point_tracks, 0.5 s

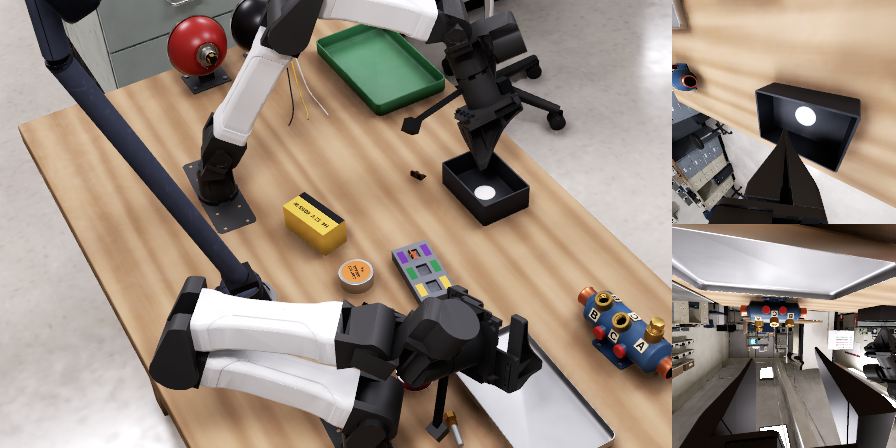R 236 174 1491, 77 -20 60, -63 -32 71, 75. L 237 -99 1832, 41 86 30, -21 -23 95, 0. Camera 2148, -8 -72 -69
0: (448.3, 379.0, 1.418)
1: (539.7, 368.3, 1.457)
2: (486.5, 339.8, 1.524)
10: (452.7, 96.5, 1.796)
11: (478.0, 161.2, 1.842)
12: (482.1, 163.4, 1.823)

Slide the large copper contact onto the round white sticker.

10: (478.0, 111.1, 1.792)
11: (493.8, 179.6, 1.835)
12: (498.0, 182.0, 1.816)
